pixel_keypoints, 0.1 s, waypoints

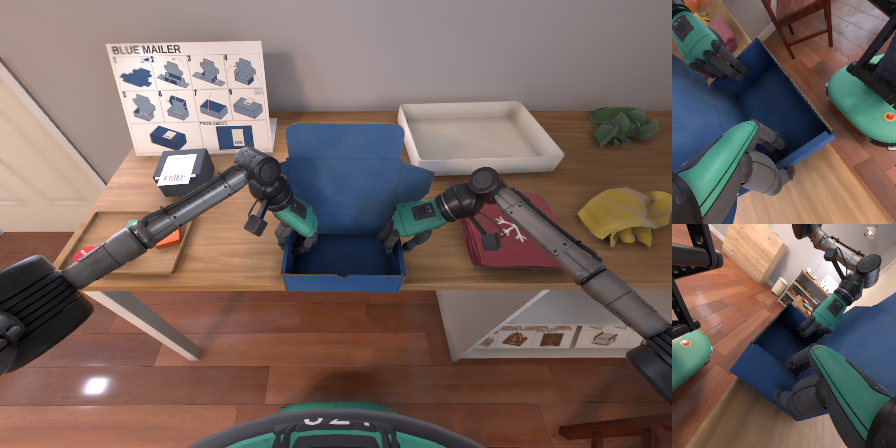R 134 56 640, -16 60 79, -98 -5 -17, 4, tips 16 39 123, 22 58 123, 6 58 122, -11 45 57, -22 42 51. L -101 51 646, -35 57 74, -94 -22 -27, 5, tips 16 -37 123, 22 -57 124, 6 -58 121, -10 -43 56, -22 -42 51. Base. Head 0 49. Camera 586, 0 -62 -79

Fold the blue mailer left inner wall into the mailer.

R577496526562546517554546519t503528487i499493497m500495497r500499499l500500500 L467489517450535517458538514t503472487i498513495m500504499r500500500l500500500 B500500500 E500499
